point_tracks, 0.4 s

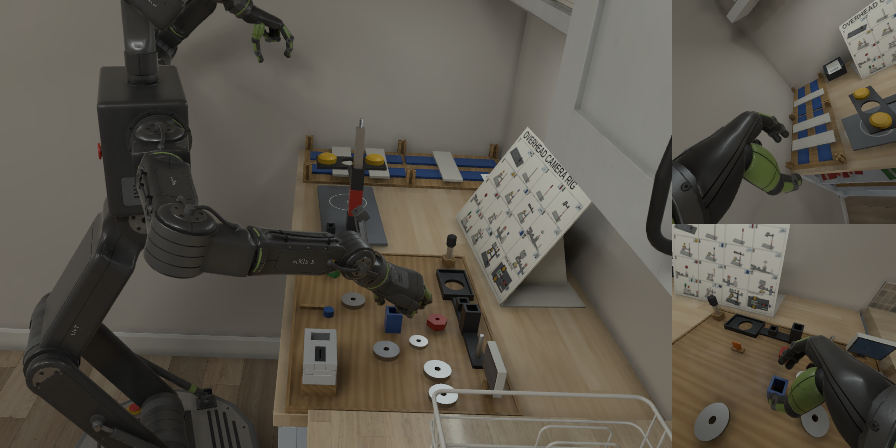R 119 149 1267, -6 54 84, 100 4 4, 47, tips 15 16 124, 24 78 125, 6 78 125, -10 40 67, -22 39 60. L -169 -459 1775, 11 85 52, -93 27 -26, 60, tips 15 -10 124, 24 -84 126, 6 -85 126, -10 -40 66, -21 -39 59. Base. Camera 1667, 5 -89 -46
0: (405.6, 270.2, 1.166)
1: (379.4, 299.2, 1.265)
2: (413.6, 300.5, 1.268)
3: (0.015, 0.016, 0.124)
4: (0.024, 0.078, 0.125)
5: (0.006, 0.078, 0.125)
6: (-0.010, 0.040, 0.067)
7: (-0.022, 0.039, 0.060)
10: (265.7, 8.7, 1.713)
11: (258.7, 56.8, 1.765)
12: (286.7, 50.8, 1.786)
13: (0.015, -0.010, 0.124)
14: (0.024, -0.084, 0.126)
15: (0.006, -0.085, 0.126)
16: (-0.010, -0.040, 0.066)
17: (-0.021, -0.039, 0.059)
base: (0.000, 0.000, 0.000)

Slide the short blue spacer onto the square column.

0: (405.7, 269.7, 1.168)
1: (379.4, 298.7, 1.267)
2: (413.7, 300.0, 1.270)
4: (0.024, 0.078, 0.126)
7: (-0.021, 0.039, 0.060)
10: (265.7, 8.7, 1.713)
11: (258.8, 56.8, 1.765)
12: (286.6, 50.8, 1.786)
14: (0.024, -0.085, 0.126)
